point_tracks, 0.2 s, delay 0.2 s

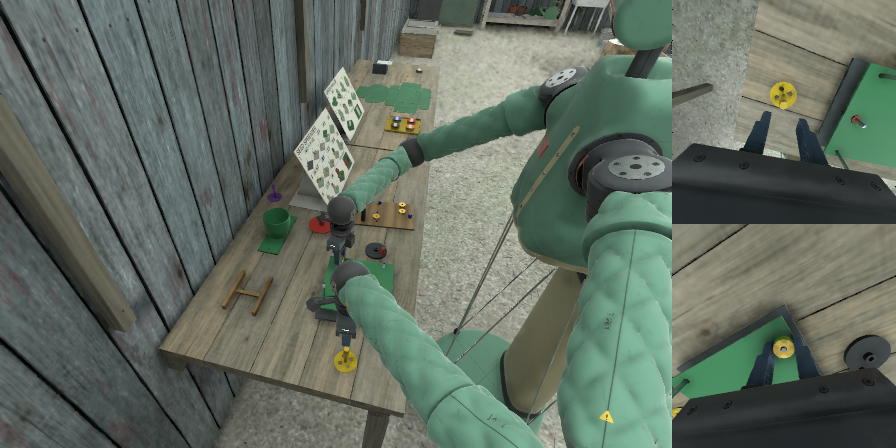R 14 115 1214, -1 75 66, 45 -59 67, 27. L 29 278 904, -2 75 66, 15 -65 74, 36. Base. Camera 944, 2 -75 -66
0: (339.9, 230.7, 1.134)
1: (336.0, 261.3, 1.198)
2: (342.1, 252.3, 1.230)
10: (348.3, 304.5, 0.825)
11: (347.7, 323.4, 0.925)
12: (344.9, 342.9, 0.884)
base: (0.000, 0.000, 0.000)

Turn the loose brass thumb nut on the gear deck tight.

0: (339.6, 230.8, 1.135)
1: (336.1, 260.6, 1.201)
2: (341.4, 253.3, 1.227)
10: (348.2, 304.6, 0.825)
11: (347.7, 323.4, 0.925)
12: (344.9, 343.0, 0.884)
